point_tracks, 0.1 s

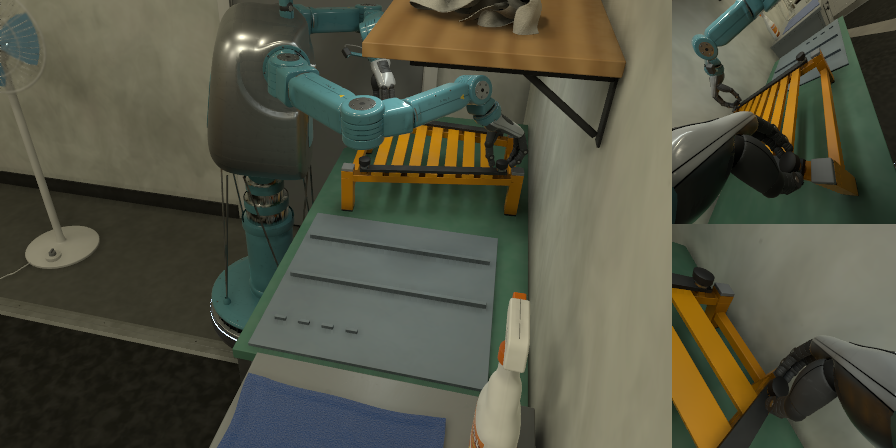R 411 -156 1458, 1 83 56, 100 -6 8, 32, tips 15 23 124, 24 70 125, 7 70 125. L 135 -341 1733, 0 82 57, -39 -52 75, 31, tips 16 -23 124, 24 -69 125, 7 -70 125. Base. Camera 852, -1 -82 -57
0: (508.5, 115.0, 1.391)
1: (490.6, 160.7, 1.456)
2: (511.0, 159.6, 1.460)
3: (0.015, 0.023, 0.124)
4: (0.024, 0.070, 0.125)
5: (0.007, 0.070, 0.125)
10: (382.5, 67.9, 1.665)
11: (376.9, 104.1, 1.753)
12: (384.8, 110.7, 1.714)
13: (0.016, -0.023, 0.124)
14: (0.024, -0.069, 0.125)
15: (0.007, -0.070, 0.125)
base: (0.000, 0.000, 0.000)

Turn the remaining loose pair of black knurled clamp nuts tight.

0: (508.9, 115.4, 1.390)
1: (493.3, 162.8, 1.448)
2: (509.0, 158.0, 1.467)
3: (0.015, 0.024, 0.124)
5: (0.007, 0.069, 0.125)
10: (382.7, 67.8, 1.665)
11: (374.5, 105.0, 1.747)
12: (387.7, 109.7, 1.719)
13: (0.015, -0.024, 0.124)
14: (0.023, -0.069, 0.125)
15: (0.007, -0.069, 0.125)
